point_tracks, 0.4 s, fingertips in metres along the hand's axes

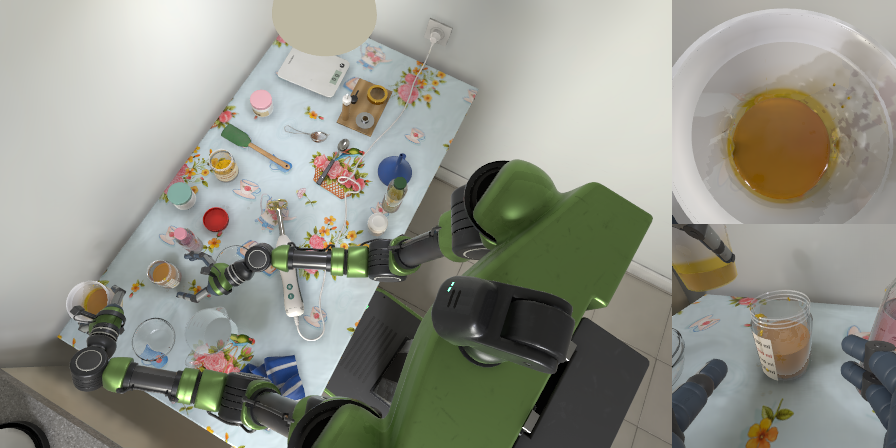R -426 148 1183, -94 -4 34, 15 -94 30, 91, tips 0 -55 146, 12 53 147, -12 53 147. L -624 215 1105, -56 -21 80, 59 -78 20, 80, tips 0 50 145, 12 -48 147, -12 -47 147. Base. Camera 1264, 3 -30 -95
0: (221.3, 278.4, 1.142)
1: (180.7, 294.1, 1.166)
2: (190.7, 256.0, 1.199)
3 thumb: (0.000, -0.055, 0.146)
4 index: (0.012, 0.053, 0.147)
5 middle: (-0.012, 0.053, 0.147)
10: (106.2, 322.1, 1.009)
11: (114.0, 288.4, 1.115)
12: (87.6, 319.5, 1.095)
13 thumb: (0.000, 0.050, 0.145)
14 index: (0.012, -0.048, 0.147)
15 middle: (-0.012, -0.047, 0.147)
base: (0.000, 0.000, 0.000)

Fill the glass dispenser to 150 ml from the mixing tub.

0: (202.7, 283.3, 1.155)
1: (162.2, 293.5, 1.184)
2: (177.3, 256.8, 1.217)
3 thumb: (0.000, -0.055, 0.145)
4 index: (0.012, 0.054, 0.147)
5 middle: (-0.012, 0.054, 0.147)
10: (99.7, 321.3, 1.027)
11: (98.5, 294.1, 1.128)
12: (81.3, 323.9, 1.108)
13 thumb: (0.000, 0.029, 0.144)
14 index: (0.012, -0.031, 0.146)
15 middle: (-0.012, -0.030, 0.146)
